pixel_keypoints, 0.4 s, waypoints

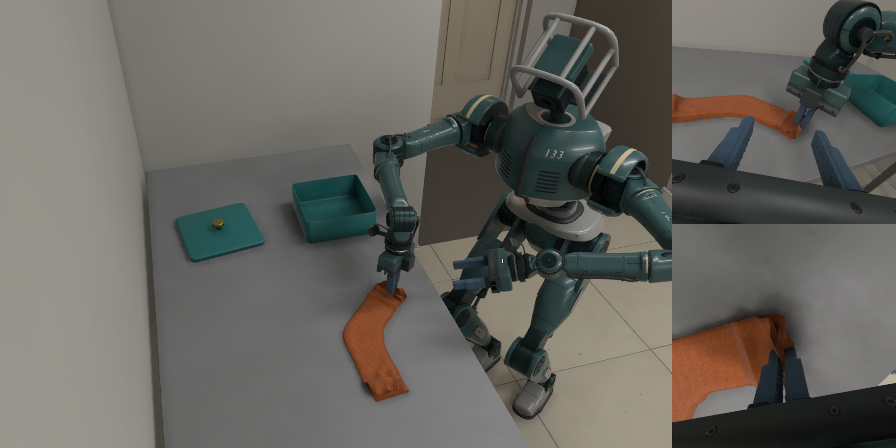R 145 164 1628, -7 84 53, 55 -41 72, 5. L 292 121 1500, -95 14 29, 16 -56 81, 65. Base. Camera 1131, 0 -80 -60

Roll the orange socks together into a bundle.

R558504477553566480556561477 L672565500 B500500500
